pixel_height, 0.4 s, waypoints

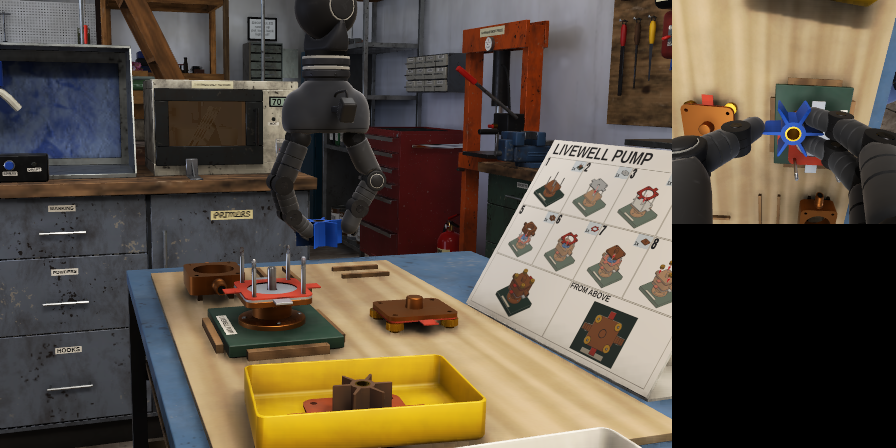R -11 157 989, 1 100 0, -96 1 -28, 39, tips 0 -31 176, 15 29 178, -15 31 178. Base. Camera 331, 0 16 99, 100 -1 0

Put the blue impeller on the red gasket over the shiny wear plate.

R279216172501499500485t500505499i500497499m500495499 B500500500
